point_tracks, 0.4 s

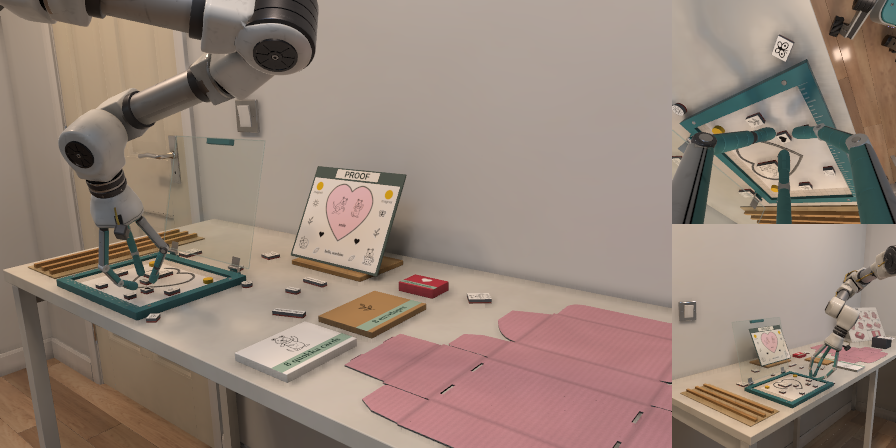R -358 98 1128, 6 77 63, -99 -3 13, 25, tips 0 -19 199, 17 9 200, -17 10 200. Base. Camera 394, -4 -97 -23
0: (122.6, 226.3, 1.052)
1: (152.6, 276.8, 1.125)
2: (129.4, 275.8, 1.131)
3: (0.000, -0.019, 0.199)
4: (0.017, 0.009, 0.200)
5: (-0.017, 0.010, 0.200)
base: (0.000, 0.000, 0.000)

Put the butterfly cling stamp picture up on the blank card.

0: (124.3, 228.5, 1.035)
1: (154.5, 279.9, 1.108)
2: (131.9, 277.6, 1.116)
3: (0.000, -0.018, 0.199)
